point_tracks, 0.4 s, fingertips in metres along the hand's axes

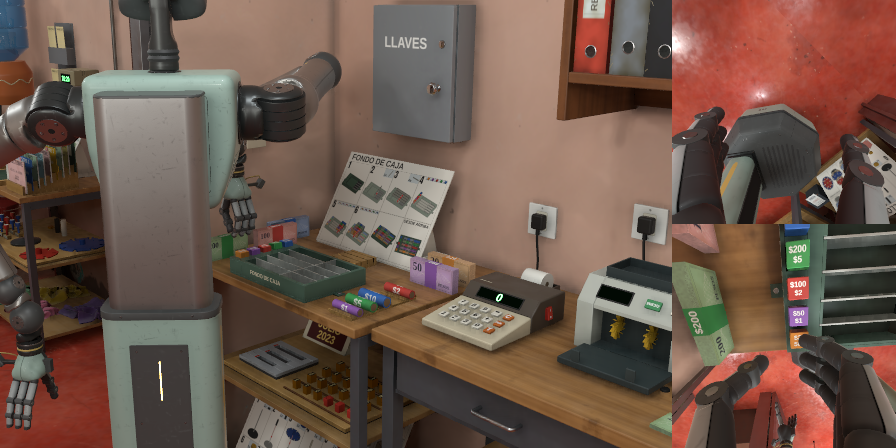R -275 12 2226, 1 97 24, 67 17 -72, 35, tips 0 -27 145, 23 25 147, 0 26 147, -23 25 146. L -725 444 1966, 0 96 26, 23 -26 94, 126, tips 0 76 145, 23 -74 147, 0 -74 147, -23 -74 147. Base. Camera 1518, 0 -96 -26
0: (232.9, 184.5, 2.197)
1: (228.9, 225.7, 2.246)
2: (240.5, 229.3, 2.206)
3 thumb: (0.000, -0.027, 0.145)
4 index: (0.023, 0.025, 0.147)
5 middle: (0.000, 0.026, 0.147)
6 ring: (-0.023, 0.025, 0.146)
10: (30.8, 360.7, 1.934)
11: (52.5, 392.6, 2.034)
12: (17.6, 420.9, 1.897)
13 thumb: (0.000, 0.076, 0.145)
14 index: (0.023, -0.074, 0.147)
15 middle: (0.000, -0.074, 0.147)
16 ring: (-0.023, -0.074, 0.147)
base: (0.000, 0.000, 0.000)

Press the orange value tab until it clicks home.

0: (233.1, 191.8, 2.204)
1: (228.8, 232.4, 2.254)
2: (240.4, 236.4, 2.214)
4 index: (0.023, 0.026, 0.147)
10: (30.7, 360.6, 1.934)
11: (52.5, 392.6, 2.034)
12: (17.5, 420.9, 1.897)
